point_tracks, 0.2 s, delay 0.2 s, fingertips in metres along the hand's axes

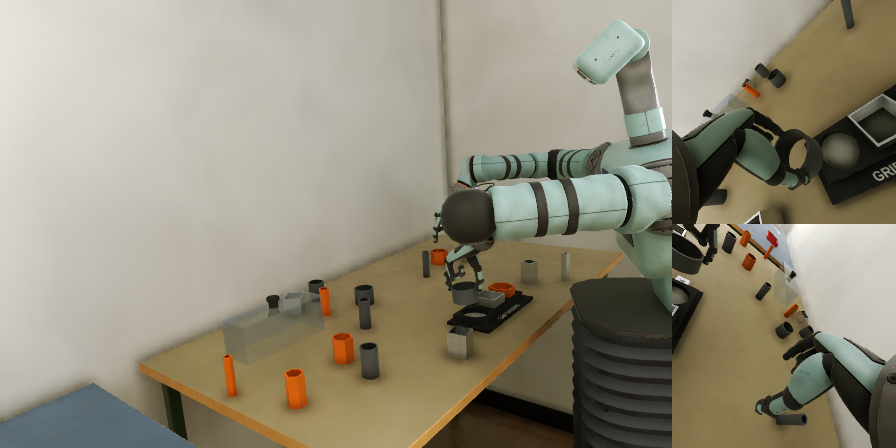R 310 36 1459, 9 98 20, -96 14 -23, 44, tips 13 0 104, 13 78 106, 5 36 62. L 290 141 1200, 18 96 20, 83 -4 -55, 37, tips 13 -5 105, 13 -72 105, 5 -38 53. Base. Camera 507, -8 -98 -20
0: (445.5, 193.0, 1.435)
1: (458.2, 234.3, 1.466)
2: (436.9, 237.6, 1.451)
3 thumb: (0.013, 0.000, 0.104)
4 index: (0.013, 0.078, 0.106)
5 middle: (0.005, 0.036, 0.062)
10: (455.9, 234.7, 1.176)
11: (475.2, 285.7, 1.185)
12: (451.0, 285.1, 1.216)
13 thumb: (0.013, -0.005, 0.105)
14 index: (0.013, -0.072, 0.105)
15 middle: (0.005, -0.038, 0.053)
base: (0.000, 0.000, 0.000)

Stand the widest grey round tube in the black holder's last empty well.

0: (442.0, 192.6, 1.446)
1: (454.7, 233.9, 1.474)
2: (432.8, 236.6, 1.464)
5 middle: (0.005, 0.037, 0.062)
10: (463.9, 238.3, 1.210)
11: (480.0, 287.4, 1.224)
12: (462.8, 287.1, 1.247)
13 thumb: (0.014, -0.018, 0.104)
14 index: (0.014, -0.060, 0.105)
15 middle: (0.005, -0.037, 0.053)
